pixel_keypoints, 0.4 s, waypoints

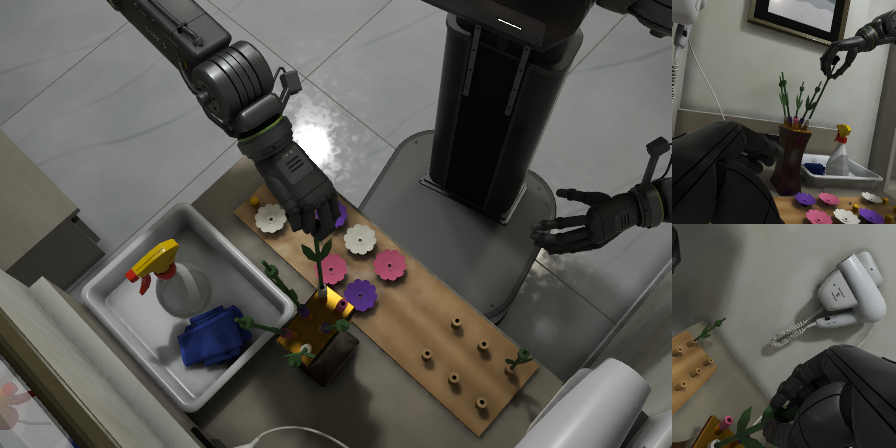R -28 -4 887, 4 63 77, 72 52 -46, 8, tips 14 32 103, 18 53 104, 3 53 103, -8 34 56, -18 33 50. L 316 -19 1055, -79 -10 60, 55 -56 62, 81, tips 13 11 103, 17 -89 104, 3 -90 106, -11 -90 102, -24 -88 86. Base. Camera 1912, -6 -38 -92

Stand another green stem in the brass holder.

R471397505471492503482504507t500509497i500496499m500497499l500500500 L796492501724453500699509500t500501500i500500500m500500500l500500500 B500500500
